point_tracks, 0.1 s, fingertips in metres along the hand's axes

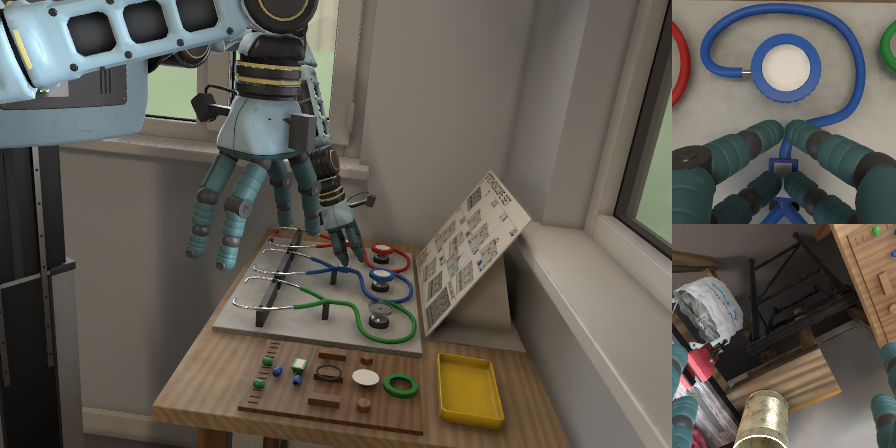R -76 9 552, -10 95 31, 54 -21 81, 112, tips 19 -66 131, 19 66 131, -19 66 131, -19 -66 131. L 37 73 1242, 32 91 26, -9 30 -95, 0, tips 19 8 131, 19 -8 131, -19 -9 130, -19 8 130. Base. Camera 522, 9 -95 -31
0: (265.3, 109.7, 0.515)
1: (210.2, 248.8, 0.499)
2: (298.2, 218.3, 0.606)
3 thumb: (0.019, -0.066, 0.131)
4 index: (0.019, 0.066, 0.131)
5 middle: (-0.019, 0.066, 0.131)
6 ring: (-0.019, -0.066, 0.131)
10: (334.2, 206.3, 1.210)
11: (351.2, 257.5, 1.232)
12: (351.8, 254.3, 1.251)
13 thumb: (0.019, 0.008, 0.131)
14 index: (0.019, -0.008, 0.131)
15 middle: (-0.019, -0.009, 0.130)
16 ring: (-0.019, 0.008, 0.130)
base: (0.000, 0.000, 0.000)

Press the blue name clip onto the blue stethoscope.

0: (265.1, 109.5, 0.515)
1: (210.2, 248.6, 0.499)
2: (298.1, 218.2, 0.606)
10: (334.1, 208.9, 1.212)
11: (351.0, 260.2, 1.233)
12: (351.6, 256.5, 1.254)
13 thumb: (0.019, 0.010, 0.131)
14 index: (0.019, -0.009, 0.131)
15 middle: (-0.019, -0.009, 0.131)
16 ring: (-0.019, 0.009, 0.131)
